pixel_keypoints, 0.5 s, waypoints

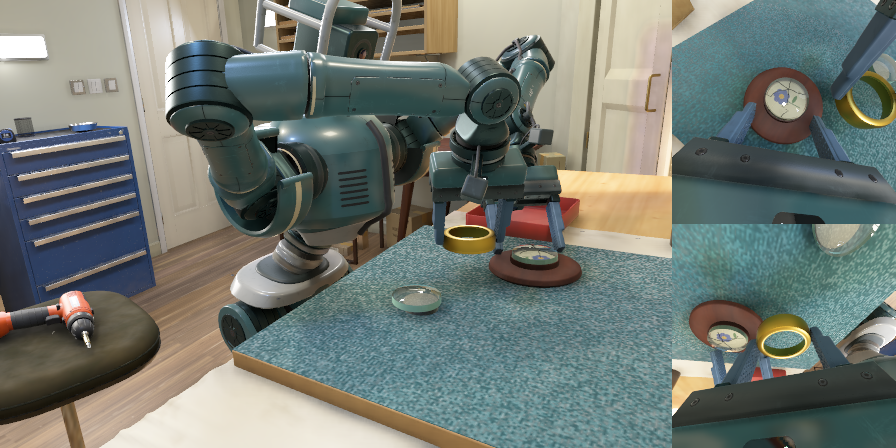R 184 12 692, 8 77 63, -100 4 8, 71. L 282 29 737, 0 90 -43, -100 4 8, 76. Base. Camera 314, -6 -95 -30

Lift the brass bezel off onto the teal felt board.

R590445530616547528558549526 L677416499656522501723518501 B500500500
